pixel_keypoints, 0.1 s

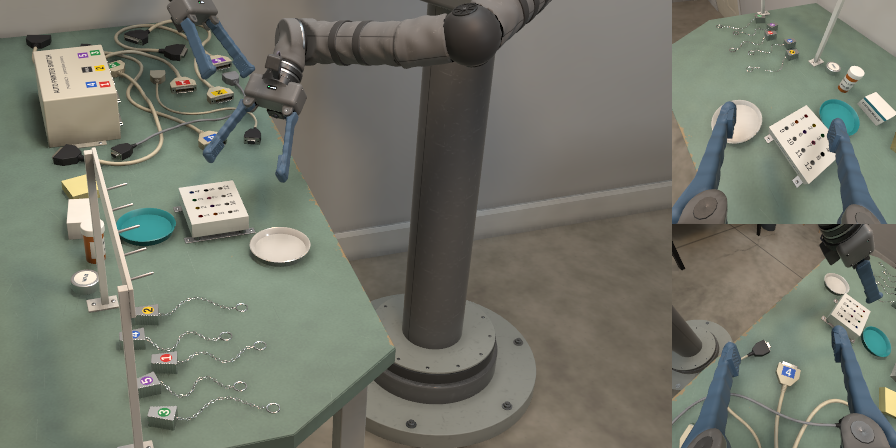R -208 -296 2152, 50 86 -12, -45 13 -88, 124. L -155 -103 1917, -35 89 -30, -91 -26 32, 124. Camera 1128, 3 -82 -57

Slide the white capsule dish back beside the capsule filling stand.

done
